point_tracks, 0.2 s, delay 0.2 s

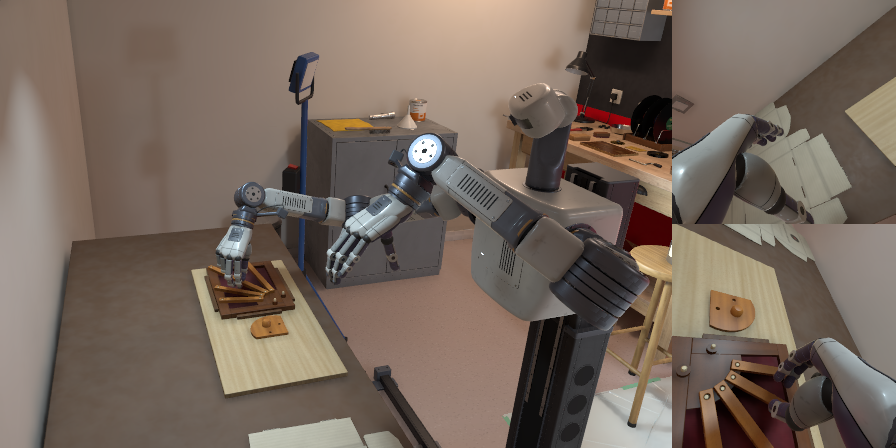R -253 146 1540, -4 92 38, -28 36 -89, 22, tips 15 28 125, 24 65 126, 6 65 126, -10 40 64, -22 39 58. L 49 77 1021, -4 92 38, 94 -9 33, 96, tips 15 12 123, 21 -106 124, 4 -106 125, -13 -107 122, -28 -104 102. Base. Camera 1651, 4 -92 -38
0: (237.5, 236.7, 1.494)
1: (242.0, 275.1, 1.558)
2: (235.2, 282.1, 1.521)
3: (0.015, 0.028, 0.125)
4: (0.024, 0.065, 0.126)
5: (0.006, 0.065, 0.126)
6: (-0.010, 0.040, 0.064)
7: (-0.022, 0.039, 0.058)
10: (367.5, 202.7, 0.975)
11: (393.3, 263.5, 1.040)
12: (331.6, 271.2, 1.002)
13: (0.015, 0.012, 0.123)
14: (0.021, -0.106, 0.124)
15: (0.004, -0.106, 0.125)
16: (-0.013, -0.107, 0.122)
17: (-0.028, -0.104, 0.102)
base: (0.000, 0.000, 0.000)

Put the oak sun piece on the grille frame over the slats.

0: (238.6, 234.8, 1.484)
1: (243.9, 272.7, 1.553)
2: (235.3, 281.4, 1.506)
3: (0.015, 0.023, 0.125)
4: (0.024, 0.070, 0.125)
5: (0.006, 0.071, 0.126)
6: (-0.010, 0.040, 0.066)
7: (-0.021, 0.039, 0.059)
10: (367.5, 202.5, 0.976)
11: (393.2, 263.4, 1.041)
12: (331.6, 271.0, 1.003)
